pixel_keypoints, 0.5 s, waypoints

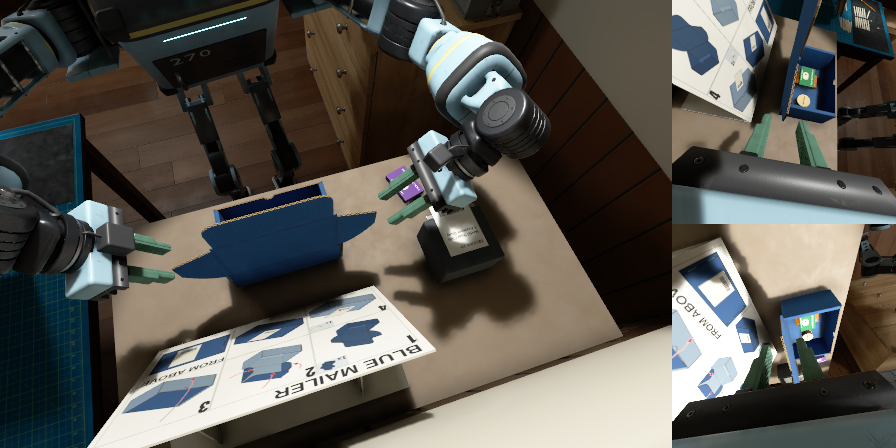R -254 56 546, 43 24 87, -29 -87 39, 35. L 90 -29 604, -65 47 59, -29 -88 38, 35. Base. Camera 735, 0 -40 -92

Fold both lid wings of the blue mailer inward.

R277543583351581574347544563 L593434548532475538539508547 B500500500
